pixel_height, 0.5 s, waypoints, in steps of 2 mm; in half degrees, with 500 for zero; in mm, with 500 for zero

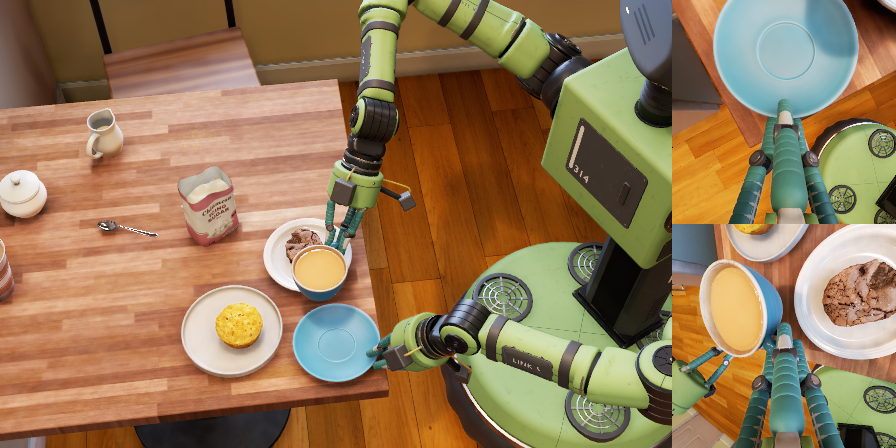R -7 1285 866, -27 80 -54, -60 30 74, 14. L 63 1355 702, -52 83 22, -5 -29 96, 13. Camera 2070, 0 81 58, 100 1 0

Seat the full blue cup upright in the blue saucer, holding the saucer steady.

R349298376498495501486 L379356357500500499487
